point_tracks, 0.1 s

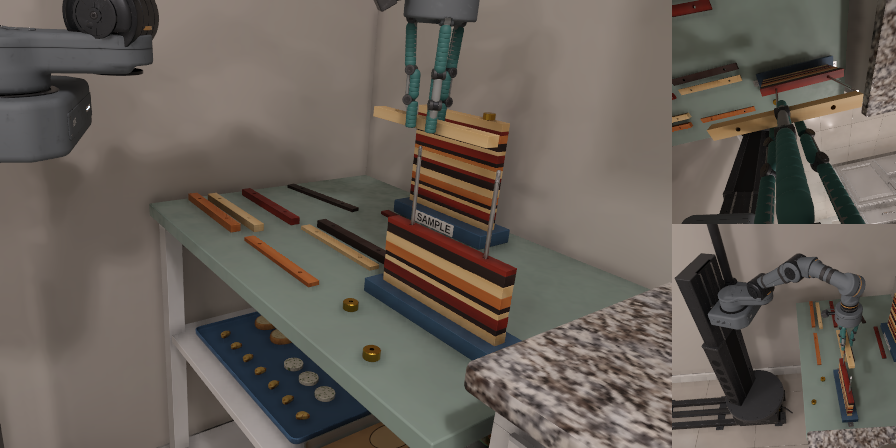R 132 -150 865, -7 94 33, 90 20 -38, 32. Base. Camera 442, 5 -94 -34
0: (436.9, 32.6, 0.825)
1: (409.2, 116.8, 0.875)
2: (443.9, 121.7, 0.855)
base: (0.000, 0.000, 0.000)

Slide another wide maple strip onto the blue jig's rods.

0: (461.3, 34.9, 0.792)
1: (434.4, 122.9, 0.840)
2: (465.7, 127.1, 0.823)
